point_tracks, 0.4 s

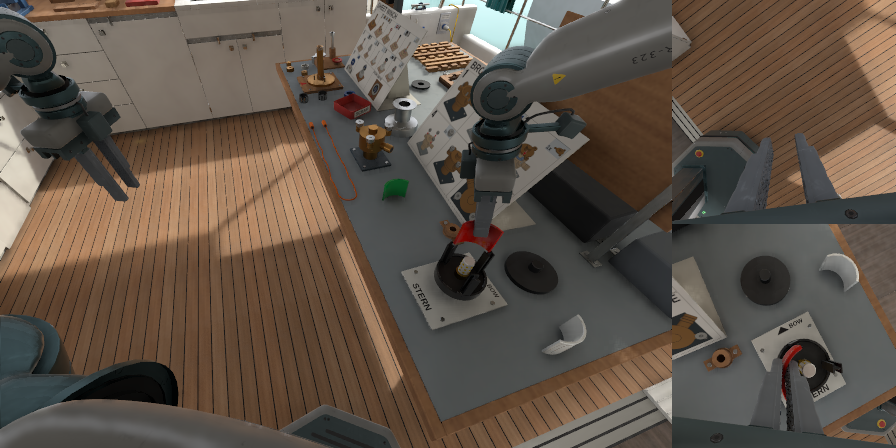R 271 6 536, 22 70 68, -32 71 -63, 7. L -422 -71 574, 1 65 76, 14 -76 64, 29. Base. Camera 579, 0 -65 -76
0: (489.8, 174.0, 0.454)
1: (480.1, 221.3, 0.544)
2: (480.0, 231.5, 0.528)
10: (83.5, 134.5, 0.483)
11: (131.3, 179.3, 0.590)
12: (116.4, 195.8, 0.559)
base: (0.000, 0.000, 0.000)

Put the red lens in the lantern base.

0: (488.1, 177.3, 0.459)
1: (478.7, 224.7, 0.547)
2: (478.6, 232.5, 0.535)
10: (83.4, 134.5, 0.483)
11: (131.2, 179.3, 0.590)
12: (116.4, 195.8, 0.559)
base: (0.000, 0.000, -0.001)
